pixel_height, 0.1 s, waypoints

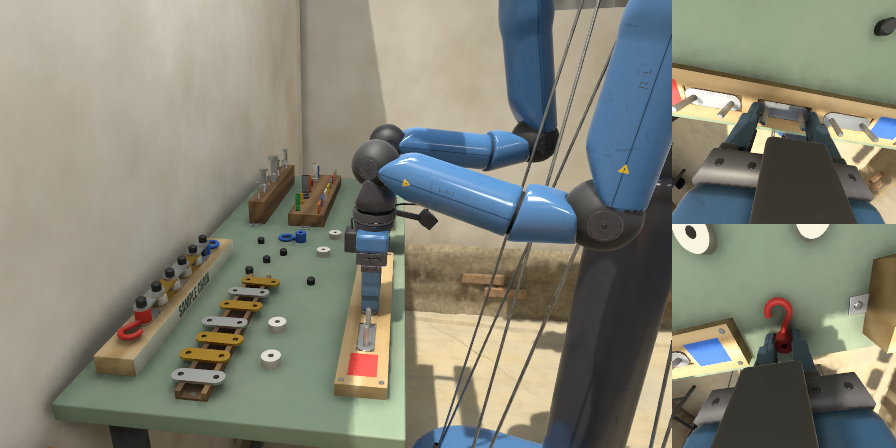R 107 434 1011, 0 100 0, 17 0 99, 24. L 63 412 740, 0 100 0, 12 0 99, 66. Base. Camera 452, 0 36 93, 100 -1 0

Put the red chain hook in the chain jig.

R382240019500500500476 L371291041500500501500 B500500500
